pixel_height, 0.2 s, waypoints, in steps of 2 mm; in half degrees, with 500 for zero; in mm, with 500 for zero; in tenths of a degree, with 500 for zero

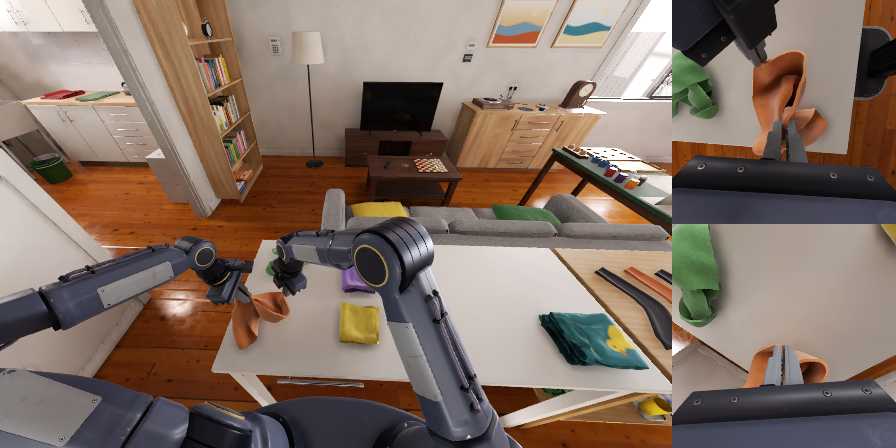R -157 640 396, -22 97 2, 67 17 -73, 2. L -263 596 350, 23 97 8, -8 10 -99, 6. Base. Camera 1596, 0 66 75, 100 0 0

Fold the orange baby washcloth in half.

R287289485496516500498 L244294503497499500501 B500500500
